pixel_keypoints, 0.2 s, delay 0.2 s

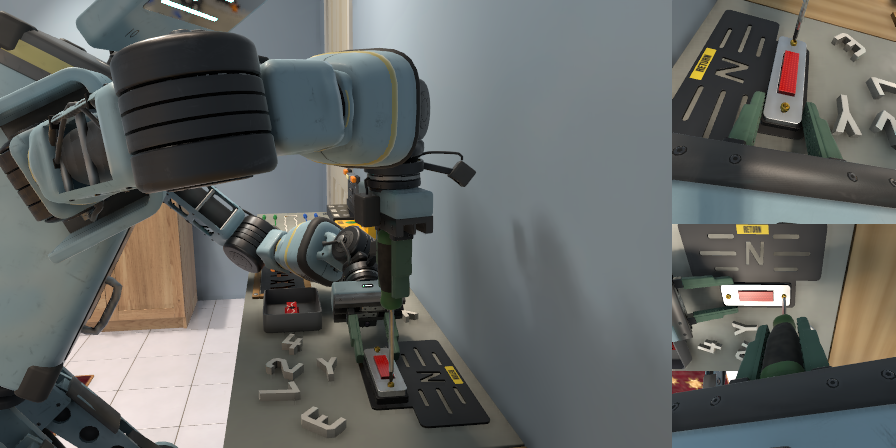R 71 72 676, 2 97 23, 33 21 -92, 29. L 60 188 807, 11 67 -73, -99 4 -10, 42. Base. Camera 381, -1 -98 -22

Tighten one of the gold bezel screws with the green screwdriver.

R556455503552593483560600523 L528596500523690500556687499 B500500500
